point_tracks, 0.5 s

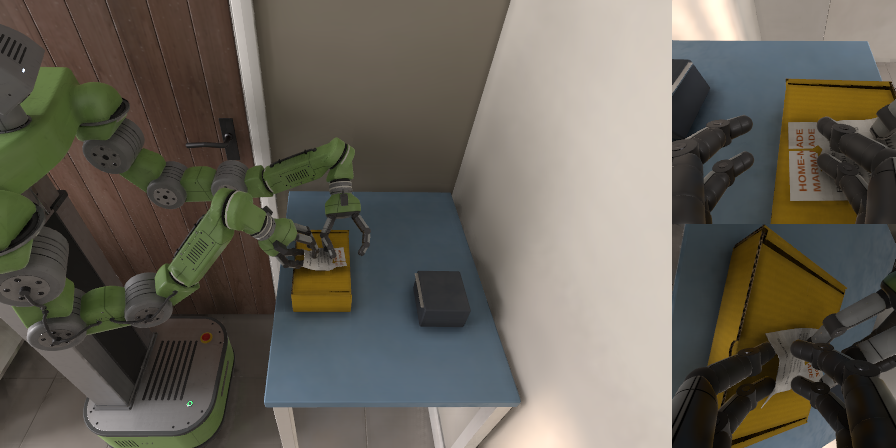R -74 73 980, 56 41 72, 75 -63 -22, 12, tips 17 -14 147, 18 13 147, -18 14 147, -18 -16 147. L 29 71 990, 10 99 -10, -99 10 -2, 56, tips 19 36 147, 18 -36 147, -18 -36 146, -18 40 147. Base. Camera 852, 2 -71 -70
0: (273.9, 233.2, 0.894)
1: (301.2, 255.7, 0.984)
2: (310.3, 248.1, 0.977)
3: (0.017, -0.014, 0.147)
4: (0.018, 0.013, 0.147)
5: (-0.018, 0.014, 0.147)
6: (-0.018, -0.016, 0.147)
10: (341.5, 204.3, 1.001)
11: (331.5, 252.1, 0.989)
12: (360.9, 249.2, 0.991)
13: (0.019, 0.036, 0.147)
14: (0.018, -0.036, 0.147)
15: (-0.018, -0.036, 0.146)
16: (-0.018, 0.040, 0.147)
base: (0.000, 0.000, 0.000)

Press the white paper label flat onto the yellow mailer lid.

0: (264.3, 233.0, 0.886)
1: (290.1, 255.9, 0.979)
2: (300.5, 246.9, 0.973)
3: (0.019, -0.016, 0.147)
4: (0.018, 0.016, 0.147)
5: (-0.018, 0.016, 0.147)
6: (-0.018, -0.017, 0.146)
10: (340.9, 208.9, 1.014)
11: (331.4, 256.2, 1.005)
12: (360.5, 253.0, 1.005)
15: (-0.018, -0.036, 0.147)
16: (-0.018, 0.030, 0.148)
